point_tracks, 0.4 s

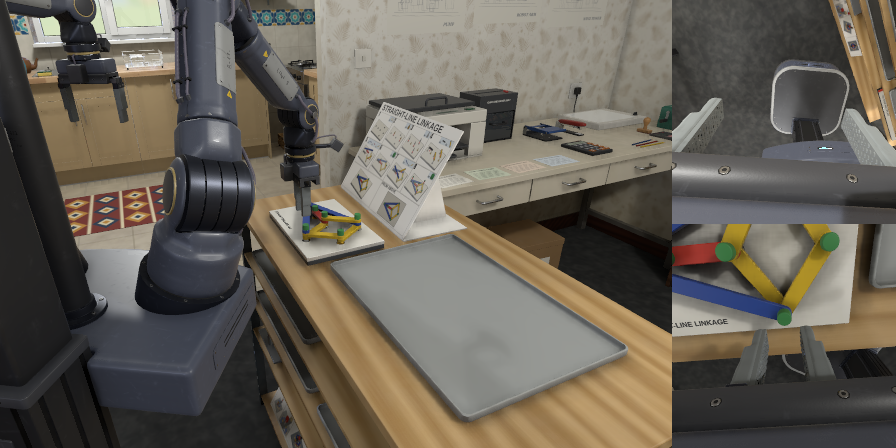R -78 -38 1086, 2 91 42, 41 38 -83, 29. L -530 -240 1028, 2 91 42, 99 4 -14, 110. Base. Camera 536, -2 -91 -42
0: (299.5, 157.9, 1.035)
1: (298.4, 203.5, 1.106)
2: (305.7, 210.8, 1.066)
10: (84.0, 58.6, 0.978)
11: (124.4, 115.8, 1.019)
12: (70.8, 115.1, 1.037)
base: (0.000, 0.000, 0.000)

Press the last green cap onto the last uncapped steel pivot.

0: (298.2, 118.0, 1.011)
1: (292.9, 163.5, 1.108)
2: (309.3, 177.3, 1.017)
10: (83.8, 58.6, 0.977)
11: (124.3, 115.7, 1.019)
12: (70.8, 115.1, 1.037)
